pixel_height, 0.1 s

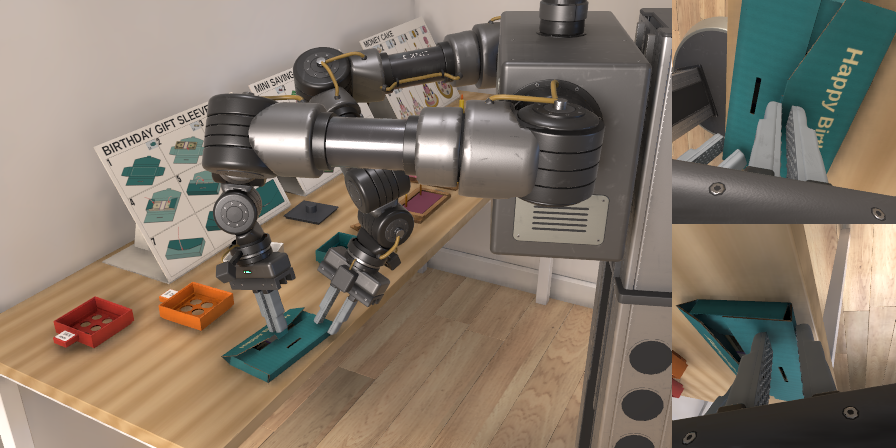R -39 707 1080, -49 86 -12, 75 35 -56, 21. L -125 691 1055, 25 95 -18, -77 30 56, 7. Base. Camera 736, -2 43 90, 100 4 0

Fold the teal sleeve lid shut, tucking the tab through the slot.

R327322026500500499499 L275323042500500501499 B500500500
